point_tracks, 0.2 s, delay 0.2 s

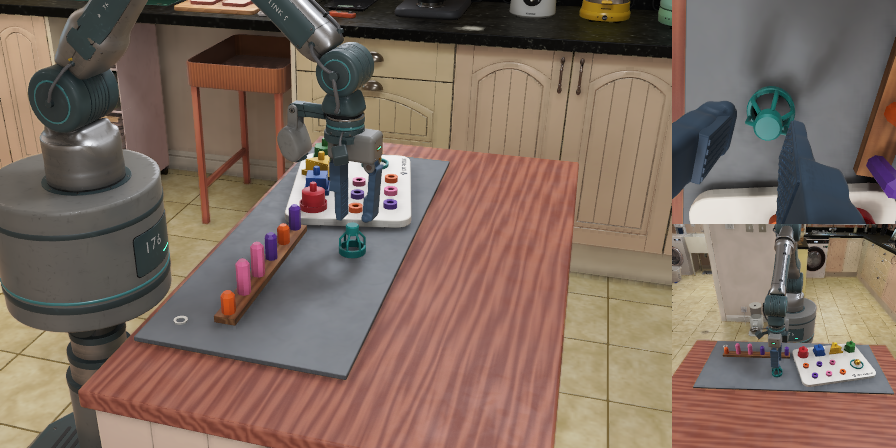R 16 -22 1370, 0 90 44, -91 -18 37, 35. Base. Camera 669, 0 -90 -44
0: (344.3, 144.6, 1.317)
1: (359.0, 212.9, 1.359)
2: (329.7, 207.5, 1.380)
base: (0.000, 0.000, 0.000)

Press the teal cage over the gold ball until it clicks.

0: (343.9, 152.9, 1.324)
1: (358.5, 220.6, 1.367)
2: (329.4, 215.1, 1.387)
